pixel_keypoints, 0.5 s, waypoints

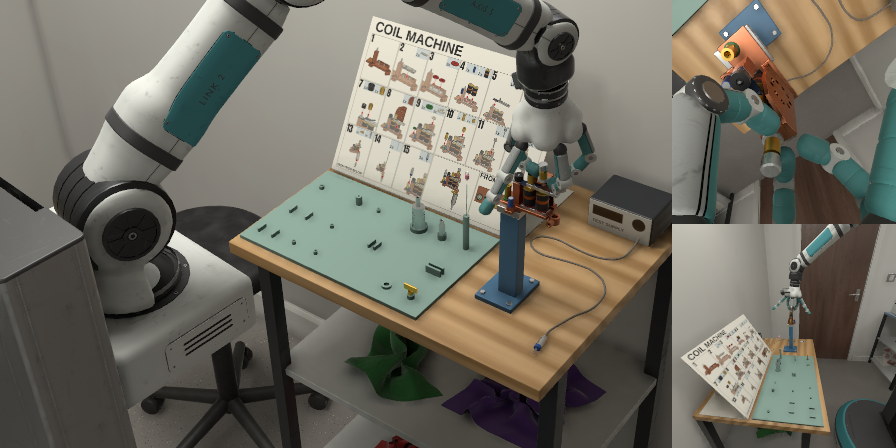R 313 -66 1612, 15 74 66, 76 34 -55, 21, tips 0 -19 132, 112 -36 130, 11 15 132, -11 15 133, -110 -36 131. Base. Camera 1162, -6 -80 -59

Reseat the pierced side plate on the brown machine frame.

R708335500701427498719438502t500506500i501500499m497496501r503496500l498499498 B500500500
